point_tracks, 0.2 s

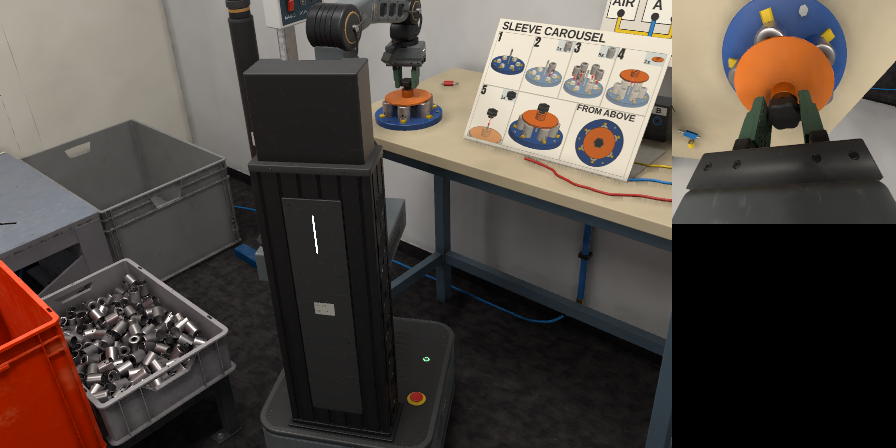R 190 -379 1801, 10 86 50, -93 -10 35, 34. Base. Camera 1543, -9 -86 -50
0: (403.9, 36.1, 1.741)
1: (415.9, 81.3, 1.791)
2: (396.3, 80.8, 1.810)
base: (0.000, 0.000, 0.000)

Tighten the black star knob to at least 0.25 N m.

0: (404.1, 35.6, 1.741)
1: (417.9, 81.0, 1.790)
2: (393.9, 80.2, 1.813)
